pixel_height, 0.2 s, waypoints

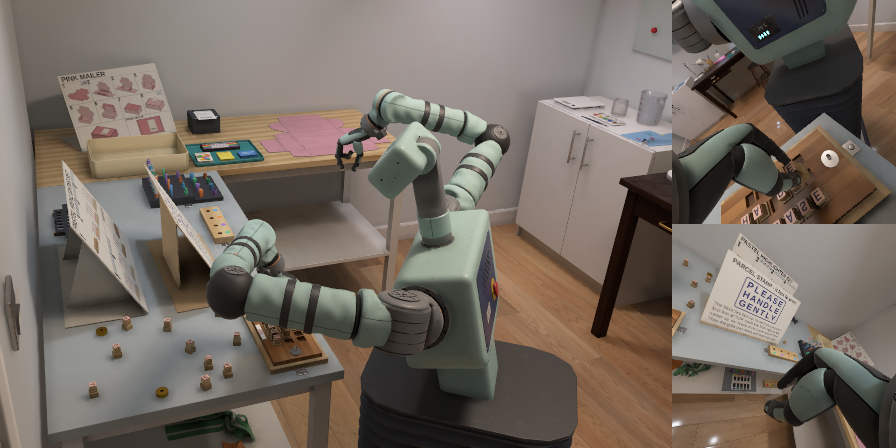R 67 667 1705, 0 100 0, -95 0 30, 10, tips 13 23 104, 13 55 105, 5 36 62. L -61 882 1302, -8 97 -24, -91 -17 -38, 3, tips 12 -28 105, 13 -51 105, 5 -37 56. Base. Camera 970, 2 44 90, 100 -5 0

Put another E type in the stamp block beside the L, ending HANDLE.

R347165303500500500501t500500500i500500500m500500500 L290316085500503499497t500494498i501505499m500500501 B500500500
